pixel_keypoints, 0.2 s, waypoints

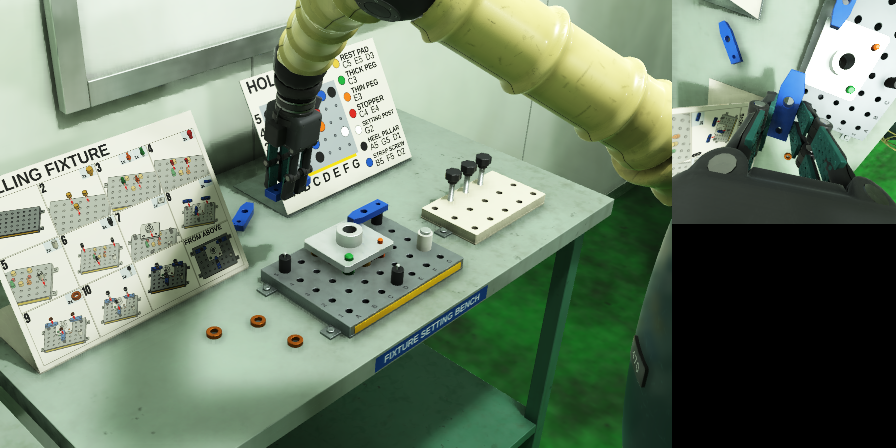R -86 -75 1495, -13 77 62, 72 51 -48, 28. Camera 913, 3 -85 -53

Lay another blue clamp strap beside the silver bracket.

R463389506453470501461479509
